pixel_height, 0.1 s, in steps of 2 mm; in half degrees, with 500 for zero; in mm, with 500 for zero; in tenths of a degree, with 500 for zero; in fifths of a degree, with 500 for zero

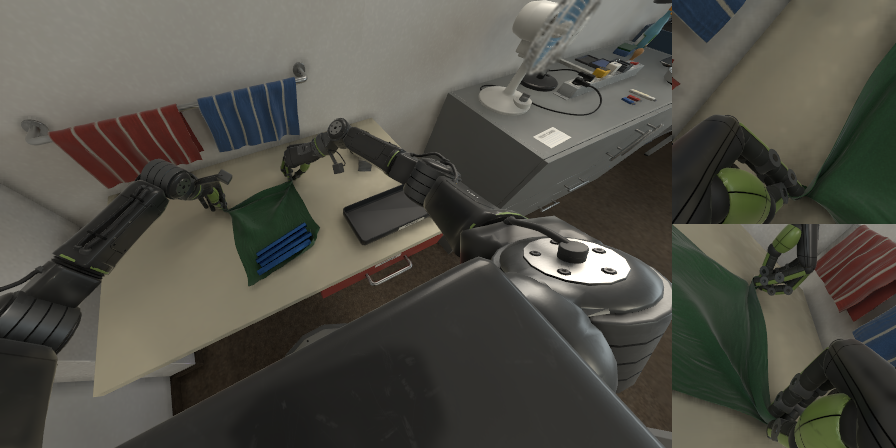R -145 543 530, -35 93 10, -92 -32 -22, 0, tips 14 39 125, 19 53 126, 5 52 127, -12 47 121, -28 49 110. L -340 540 400, 3 99 -12, 19 -12 -97, 0, tips 11 -54 120, 22 -48 125, 4 -61 124, -13 -50 122, -28 -53 110. Base. Head -26 57. Camera 1348, 0 84 54, 100 0 0

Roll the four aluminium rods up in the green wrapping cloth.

R292176402501501499500t503523491i500483493m500490496r499501500l500501500 L220208403499500501500t506492496i498508496m500504499r500499500l500500500
